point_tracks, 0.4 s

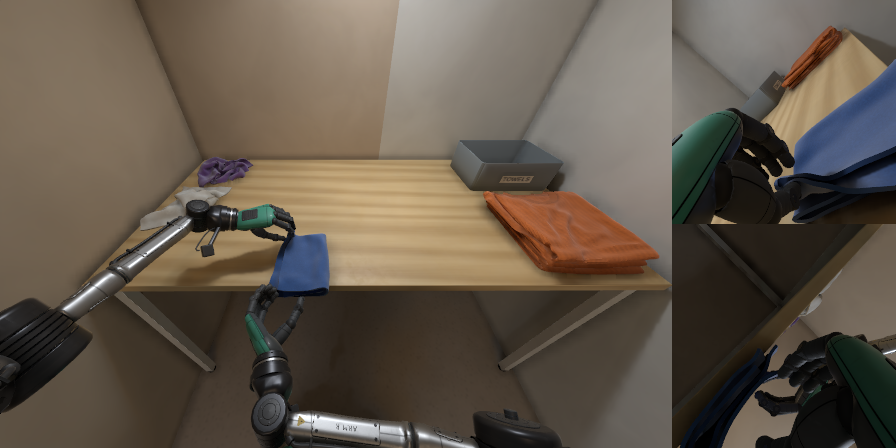R -115 171 513, 37 -60 71, -91 -8 40, 58, tips 15 10 124, 21 83 125, 4 83 126, -13 84 122, -28 86 109. L -147 35 649, 50 47 73, -84 47 27, 15, tips 16 -37 122, 21 -67 125, 4 -66 125, -13 -66 122, -28 -68 109. Base. Head 0 34. Camera 508, 0 -75 -66
0: (252.1, 350.5, 0.428)
1: (299.3, 301.6, 0.498)
2: (271.4, 294.2, 0.529)
3: (0.015, 0.010, 0.124)
4: (0.021, 0.083, 0.125)
5: (0.004, 0.083, 0.126)
6: (-0.013, 0.084, 0.122)
7: (-0.028, 0.086, 0.109)
10: (252.3, 214.4, 0.562)
11: (279.5, 237.7, 0.654)
12: (288.9, 232.3, 0.644)
13: (0.016, -0.037, 0.122)
14: (0.021, -0.067, 0.125)
15: (0.004, -0.066, 0.125)
16: (-0.013, -0.066, 0.122)
17: (-0.028, -0.068, 0.109)
base: (0.000, 0.000, 0.000)
head: (0.001, 0.602)

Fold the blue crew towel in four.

0: (254.0, 349.7, 0.421)
1: (302.7, 306.3, 0.505)
2: (273.1, 293.3, 0.523)
6: (-0.013, 0.083, 0.122)
10: (248.8, 210.0, 0.552)
11: (274.7, 235.5, 0.646)
12: (288.3, 227.5, 0.633)
13: (0.015, -0.024, 0.124)
14: (0.021, -0.069, 0.126)
15: (0.004, -0.069, 0.126)
16: (-0.013, -0.070, 0.122)
17: (-0.028, -0.071, 0.109)
head: (0.001, 0.600)
